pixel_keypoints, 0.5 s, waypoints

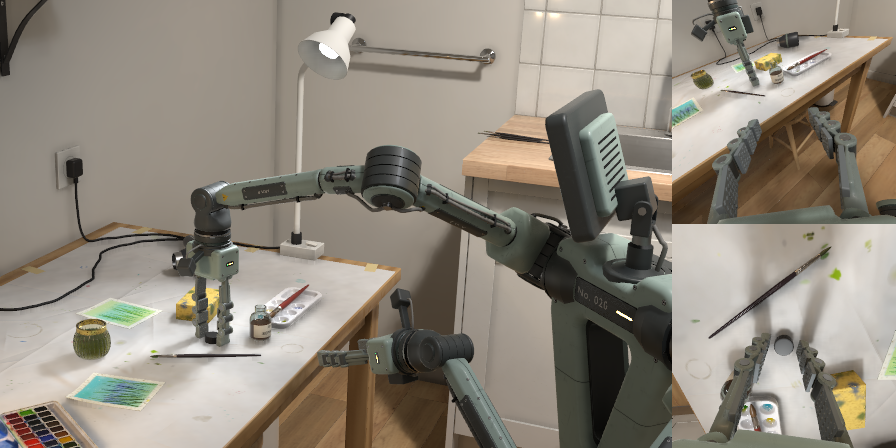R -219 188 1808, -4 95 30, -77 -22 59, 40. L 17 206 1643, -57 11 82, 80 -15 58, 70. Camera 752, 3 -95 -30

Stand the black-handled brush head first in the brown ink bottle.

R394535485381638482372622482 L555688500532680500487699500
